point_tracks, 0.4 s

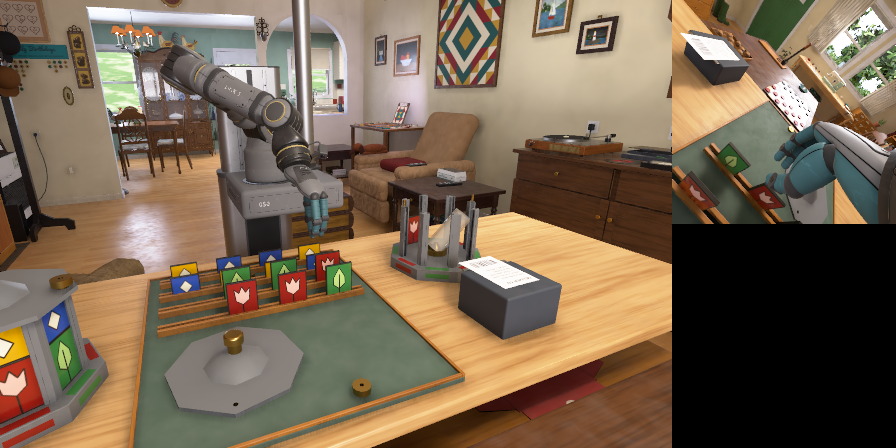R -39 8 714, 2 95 30, 43 26 -86, 17, tips 13 24 104, 18 54 105, 3 54 105. Base. Camera 381, -2 -95 -32
0: (310.7, 161.1, 0.678)
1: (309.5, 224.9, 0.730)
2: (317.5, 230.5, 0.698)
3: (0.013, 0.024, 0.104)
4: (0.018, 0.054, 0.105)
5: (0.003, 0.054, 0.105)
base: (0.000, 0.000, 0.000)

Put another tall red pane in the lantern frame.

0: (248.2, 181.5, 0.634)
1: (251.9, 247.1, 0.688)
2: (256.4, 254.8, 0.655)
